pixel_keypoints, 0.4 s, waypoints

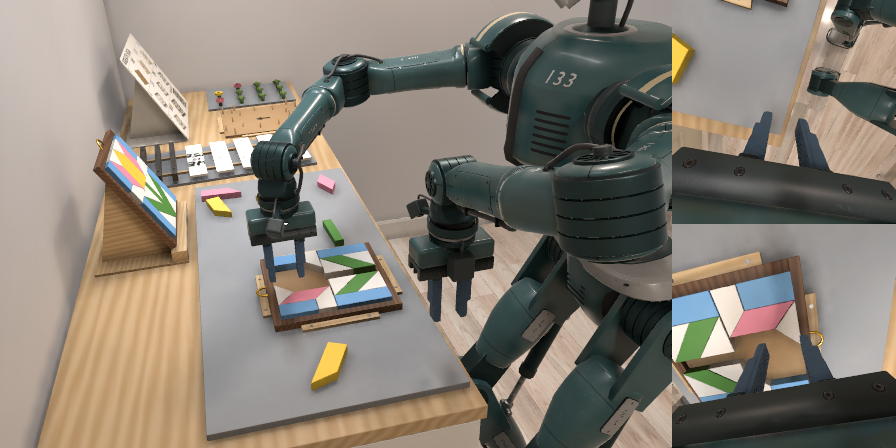R -87 83 1084, 5 88 47, -97 16 -19, 40. L 166 126 917, 5 88 46, 97 -15 20, 30. Base. Camera 645, -6 -88 -47

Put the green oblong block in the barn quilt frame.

R463437582484518582452529576 L603512521616612519585621519 B499500500
